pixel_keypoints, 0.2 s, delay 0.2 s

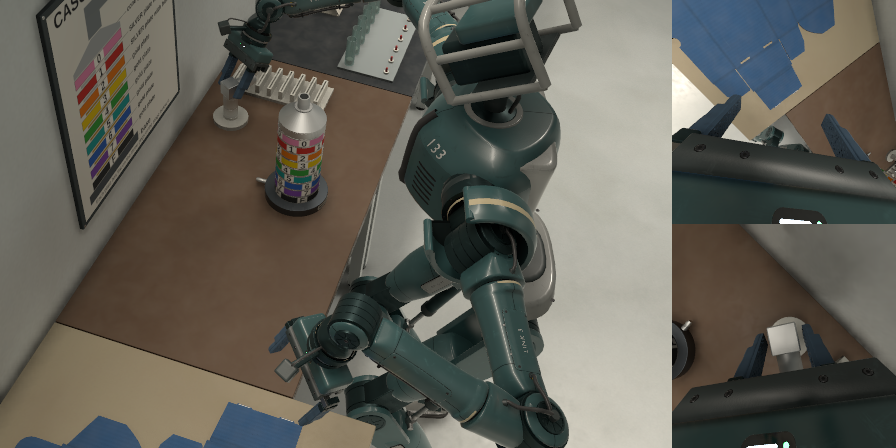R -242 -317 1975, -45 79 40, -65 -60 46, 48. L -66 240 1293, -44 53 73, -40 -84 37, 110. Base. Camera 2141, 9 -66 -74

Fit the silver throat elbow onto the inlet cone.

R416227500401302503390287498 L490685500
